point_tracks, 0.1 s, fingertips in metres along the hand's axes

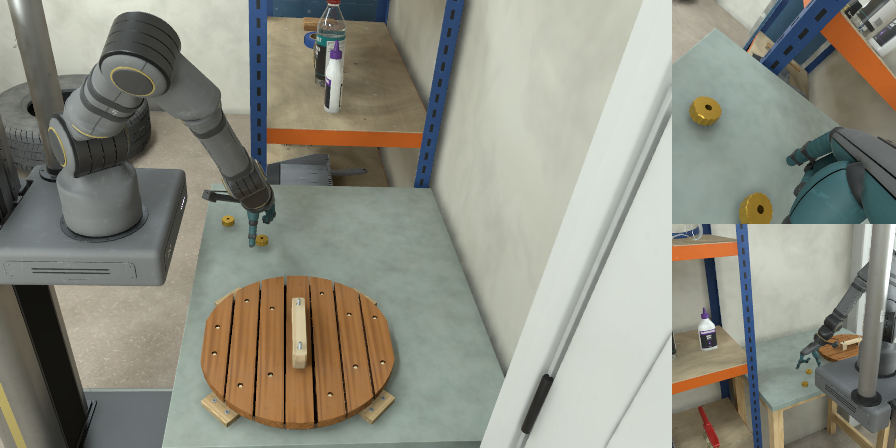R -155 11 1213, -7 81 58, 31 -54 79, 59, tips 13 -9 104, 13 89 104, 5 37 66. Base. Camera 759, 7 -81 -58
0: (261.0, 179.7, 1.143)
1: (253.0, 239.0, 1.182)
2: (268.5, 218.5, 1.244)
3 thumb: (0.013, -0.009, 0.104)
4 index: (0.013, 0.089, 0.104)
5 middle: (0.005, 0.037, 0.066)
base: (0.000, 0.000, 0.000)

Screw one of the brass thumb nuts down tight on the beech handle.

0: (261.0, 179.6, 1.143)
1: (253.1, 239.1, 1.181)
2: (268.6, 218.4, 1.244)
3 thumb: (0.013, -0.008, 0.104)
5 middle: (0.005, 0.037, 0.062)
